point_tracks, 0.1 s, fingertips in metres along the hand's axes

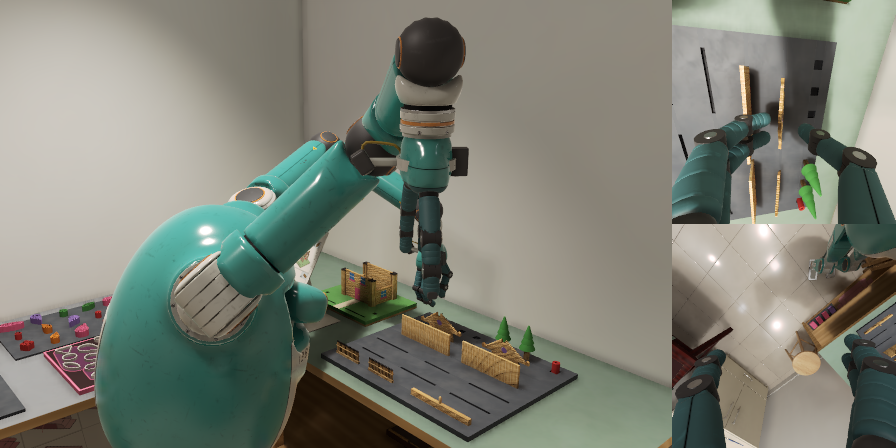R 100 43 792, 0 96 28, -1 -28 96, 126, tips 0 -75 146, 12 74 147, -12 74 147. L 250 182 1728, 13 91 39, 76 -34 55, 30, tips 0 24 146, 12 -23 147, -12 -23 146. Base. Camera 789, 0 -96 -28
0: (425.0, 157.7, 0.758)
1: (430.3, 283.0, 0.722)
2: (413.9, 240.4, 0.862)
3 thumb: (0.000, -0.075, 0.146)
4 index: (0.012, 0.074, 0.147)
5 middle: (-0.012, 0.074, 0.147)
10: (430.5, 252.5, 1.682)
11: (440.7, 291.1, 1.742)
12: (427.3, 299.0, 1.714)
13 thumb: (0.000, 0.024, 0.146)
14 index: (0.012, -0.023, 0.147)
15 middle: (-0.012, -0.023, 0.146)
base: (0.000, 0.000, 0.000)

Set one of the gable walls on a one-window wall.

0: (424.6, 156.9, 0.758)
1: (430.0, 282.2, 0.722)
2: (413.7, 239.7, 0.863)
10: (433.7, 259.6, 1.675)
11: (444.0, 298.0, 1.735)
12: (430.4, 306.2, 1.707)
